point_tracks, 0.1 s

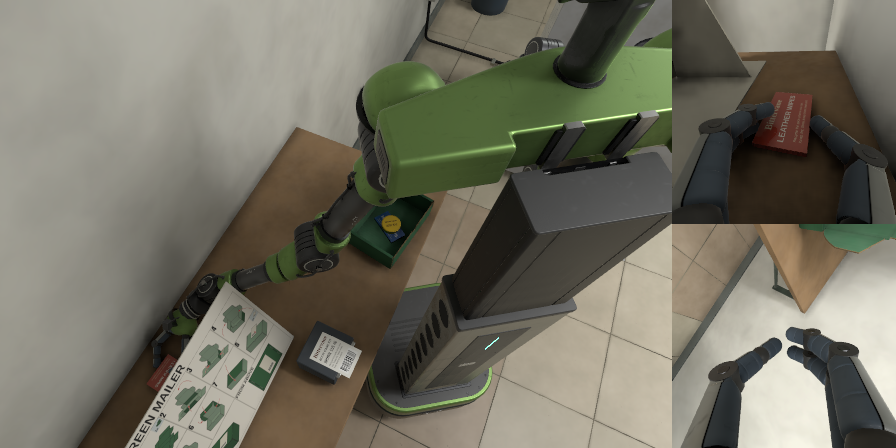R 419 -397 1370, -79 28 55, -56 5 -83, 4, tips 0 -11 145, 12 11 147, -12 10 146. L -448 381 1196, -24 96 -15, -94 -19 30, 48, tips 0 38 146, 12 -19 147, -12 -35 147. Base. Camera 2043, -1 -48 -88
0: (510.3, 75.7, 1.304)
1: (472.4, 94.6, 1.380)
2: (470.0, 93.0, 1.360)
3: (0.000, -0.011, 0.145)
4: (0.012, 0.011, 0.147)
5: (-0.012, 0.010, 0.146)
10: (181.2, 320.6, 1.214)
11: (157.8, 361.4, 1.206)
12: (178.7, 368.6, 1.186)
13: (0.000, 0.038, 0.146)
14: (0.012, -0.019, 0.147)
15: (-0.012, -0.035, 0.147)
base: (0.000, 0.000, 0.000)

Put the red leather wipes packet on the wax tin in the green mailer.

0: (510.2, 75.7, 1.304)
1: (472.3, 94.6, 1.380)
2: (469.9, 93.0, 1.360)
4: (0.012, 0.010, 0.147)
10: (181.8, 320.9, 1.216)
11: (159.1, 361.8, 1.209)
12: (179.1, 368.7, 1.189)
14: (0.012, -0.014, 0.147)
15: (-0.012, -0.034, 0.147)
